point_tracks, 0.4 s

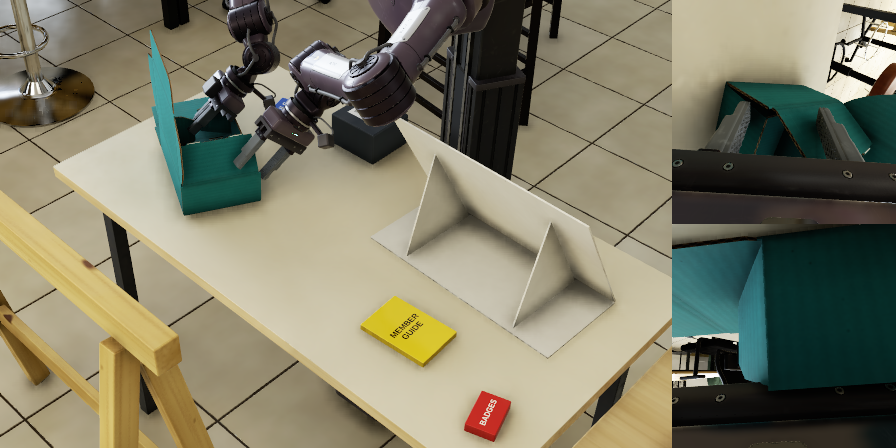R -300 -205 2101, -70 66 26, 30 61 -73, 2. L -159 -110 1913, -66 71 26, -56 -24 -79, 65. Base. Camera 1240, 0 -76 -65
0: (231.4, 86.4, 2.069)
1: (191.9, 123.1, 2.109)
2: (193.9, 128.8, 2.093)
10: (292.7, 120.2, 1.882)
11: (237.9, 159.4, 1.879)
12: (265.8, 172.1, 1.946)
base: (0.000, 0.000, 0.000)

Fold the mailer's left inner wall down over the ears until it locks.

0: (234.3, 90.5, 2.079)
1: (194.0, 126.9, 2.114)
2: (196.0, 132.0, 2.100)
10: (293.9, 127.0, 1.860)
11: (236.1, 159.7, 1.880)
12: (267.6, 176.8, 1.932)
